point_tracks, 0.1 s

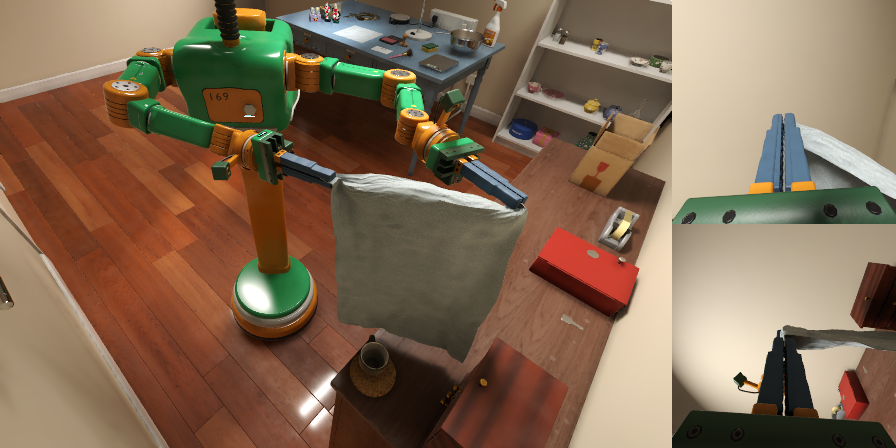R -14 -72 529, 83 36 -43, 4 73 68, 2. L 247 -35 469, 48 61 -63, -87 26 -42, 2. Camera 1554, 5 -69 -72
0: (268.9, 156.2, 0.580)
1: (325.8, 171.2, 0.521)
2: (326.5, 182.7, 0.536)
10: (452.3, 155.4, 0.544)
11: (507.8, 199.2, 0.464)
12: (518.0, 195.7, 0.473)

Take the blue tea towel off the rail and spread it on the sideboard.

0: (279.0, 156.9, 0.573)
1: (338.5, 174.9, 0.519)
2: (338.5, 185.2, 0.533)
10: (465.9, 160.3, 0.531)
11: (527.4, 206.6, 0.454)
12: (536.3, 202.5, 0.463)
